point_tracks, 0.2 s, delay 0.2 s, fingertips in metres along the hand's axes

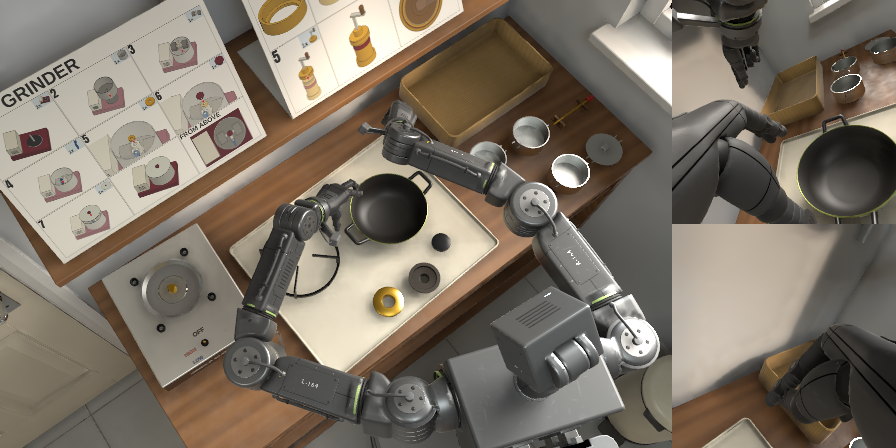R 118 -245 1570, -26 8 96, 42 -89 19, 0, tips 8 45 99, 16 34 102, 5 37 56, -8 34 50, -17 34 45. L 26 -34 1512, 30 28 91, -47 87 -11, 81, tips 13 11 103, 20 -86 105, 5 -89 105, -8 -34 55, -18 -32 50. Base. Camera 1629, -1 -38 -92
0: (403.6, 107.0, 1.455)
1: (383.5, 123.1, 1.568)
2: (386.9, 115.9, 1.572)
3 thumb: (0.008, 0.045, 0.099)
4 index: (0.016, 0.034, 0.102)
5 middle: (0.005, 0.037, 0.056)
6 ring: (-0.008, 0.034, 0.050)
7 little: (-0.017, 0.034, 0.045)
10: (330.4, 190.8, 1.402)
11: (336.1, 227.3, 1.506)
12: (356.9, 188.8, 1.517)
13 thumb: (0.013, 0.011, 0.103)
14 index: (0.020, -0.086, 0.105)
15 middle: (0.005, -0.089, 0.105)
16 ring: (-0.008, -0.034, 0.055)
17 little: (-0.018, -0.032, 0.050)
base: (0.000, 0.000, 0.000)

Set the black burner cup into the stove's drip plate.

0: (403.6, 107.0, 1.455)
1: (383.5, 123.1, 1.569)
2: (386.9, 115.8, 1.572)
3 thumb: (0.015, 0.049, 0.098)
4 index: (0.016, 0.035, 0.102)
5 middle: (0.005, 0.037, 0.057)
7 little: (-0.018, 0.034, 0.046)
10: (372.1, 216.6, 1.437)
11: (375.2, 253.9, 1.535)
12: (391.0, 215.0, 1.557)
13 thumb: (0.013, 0.010, 0.104)
14 index: (0.020, -0.090, 0.104)
17 little: (-0.017, -0.032, 0.049)
